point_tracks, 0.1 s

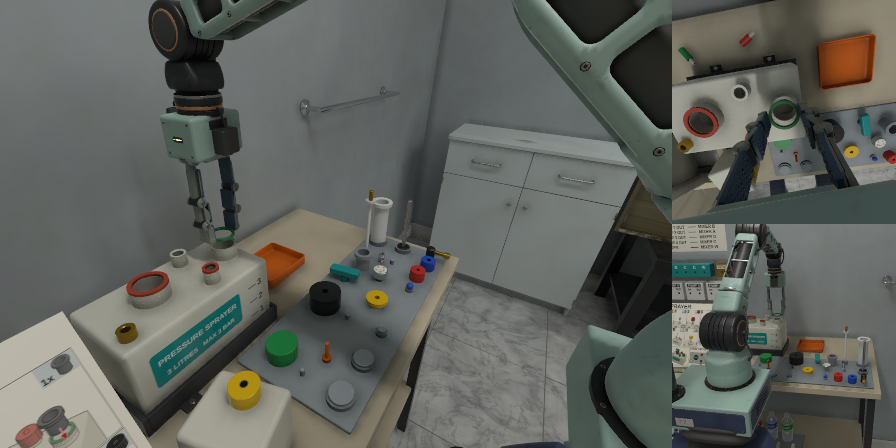R -197 0 550, -3 88 48, 43 -42 80, 44. Base. Camera 1232, 3 -88 -47
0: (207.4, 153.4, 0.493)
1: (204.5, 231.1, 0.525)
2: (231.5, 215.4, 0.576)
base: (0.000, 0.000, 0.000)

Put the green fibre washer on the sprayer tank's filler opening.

0: (207.7, 156.0, 0.495)
1: (206.2, 232.4, 0.529)
2: (230.6, 218.0, 0.575)
